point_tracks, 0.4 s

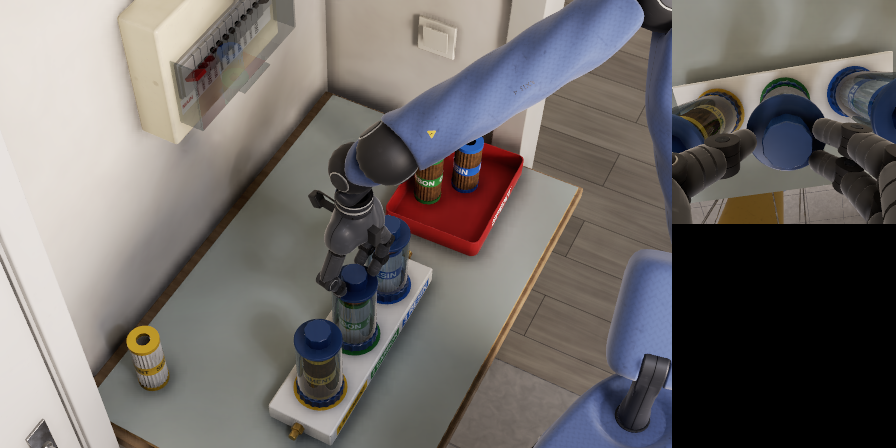R 30 83 1725, 1 63 78, 66 -59 47, 47, tips 0 -35 176, 15 34 178, -15 34 178. Camera 2472, -1 -63 -77
0: (352.9, 228.0, 1.632)
1: (339.6, 285.4, 1.709)
2: (365.7, 260.9, 1.740)
3: (0.000, -0.035, 0.176)
4: (0.015, 0.034, 0.178)
5: (-0.015, 0.034, 0.178)

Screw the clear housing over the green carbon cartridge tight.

0: (354.7, 228.1, 1.631)
1: (356.0, 289.4, 1.704)
2: (352.0, 257.1, 1.745)
5: (-0.015, 0.033, 0.178)
